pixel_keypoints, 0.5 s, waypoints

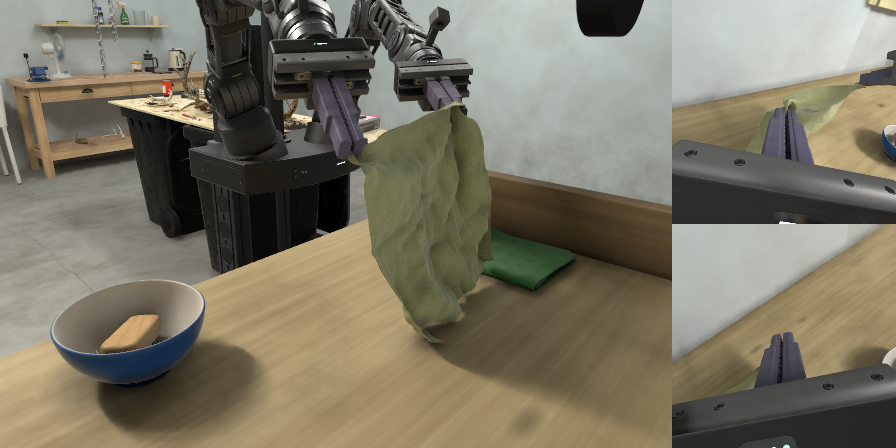R 13 -82 500, 26 79 -55, -96 13 -26, 2. L 164 -151 685, 12 62 -78, -99 8 -8, 2. Camera 339, 0 -93 -36

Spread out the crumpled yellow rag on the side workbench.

R443345604464471649441474655 L566329561565413607577411602
